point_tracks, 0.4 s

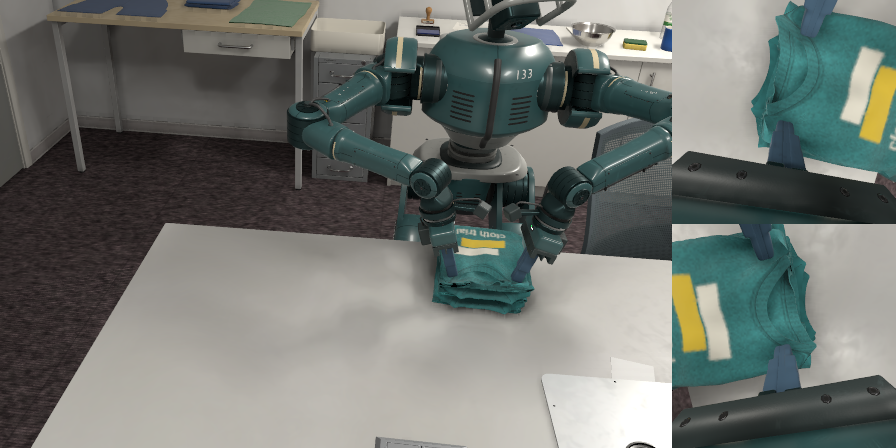R 231 91 1357, 26 84 47, -6 50 -86, 0. L 362 101 1348, -32 81 49, 7 -50 86, 0. Base. Camera 1559, 3 -86 -51
0: (439.0, 217.9, 1.300)
1: (450.1, 265.9, 1.365)
2: (451.0, 271.5, 1.348)
10: (546.1, 225.2, 1.289)
11: (516.7, 271.3, 1.357)
12: (518.3, 276.9, 1.340)
base: (0.000, 0.000, 0.000)

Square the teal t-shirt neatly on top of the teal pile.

0: (439.2, 217.6, 1.303)
1: (450.3, 265.4, 1.369)
2: (451.2, 271.0, 1.352)
10: (545.6, 224.8, 1.293)
11: (516.2, 270.6, 1.360)
12: (517.8, 276.3, 1.343)
